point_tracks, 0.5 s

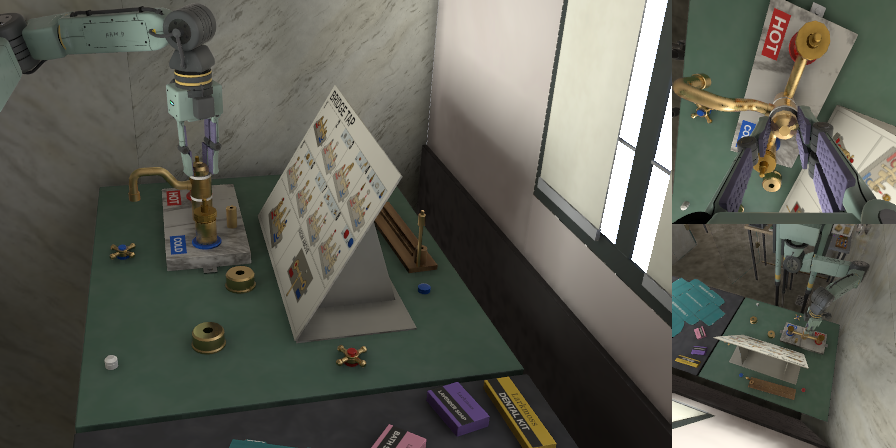R -248 -110 1408, -2 89 46, 84 -24 49, 30. Base. Camera 1456, 2 -89 -46
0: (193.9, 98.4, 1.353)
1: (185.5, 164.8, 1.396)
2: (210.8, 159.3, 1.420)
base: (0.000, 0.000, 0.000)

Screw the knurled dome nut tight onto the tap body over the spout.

0: (194.6, 98.4, 1.353)
1: (190.1, 159.7, 1.417)
2: (207.6, 164.4, 1.400)
